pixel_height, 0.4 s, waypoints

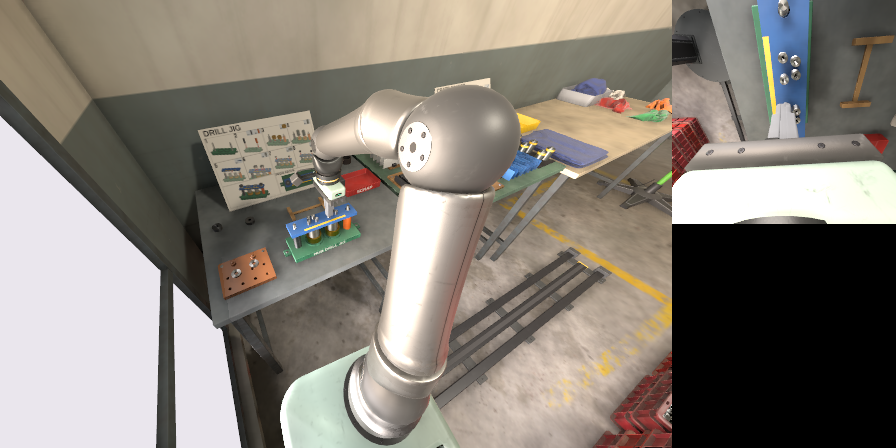R -21 470 508, 0 100 1, -48 -1 88, 0. Base. Head -22 46. Camera 600, 0 72 70, 100 0 0

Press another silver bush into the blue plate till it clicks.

R327207131499500500501 B500500500 E500500
